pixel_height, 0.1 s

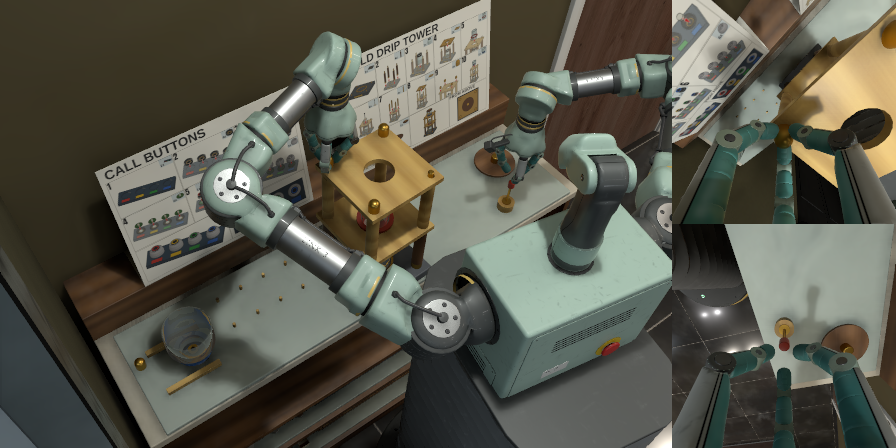R 410 1207 1087, 0 100 0, 15 0 99, 25, tips 0 -21 146, 18 10 147, -18 10 146. L -15 991 926, -5 100 0, 93 4 36, 15, tips 0 15 145, 13 -8 145, -14 -8 145. Base. Camera 1345, 0 79 61, 100 0 0

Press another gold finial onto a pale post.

R515171139500500500501t500500500i500500500m500500500 L327162342499500500505t500475483i468517475m532521472 B500500500
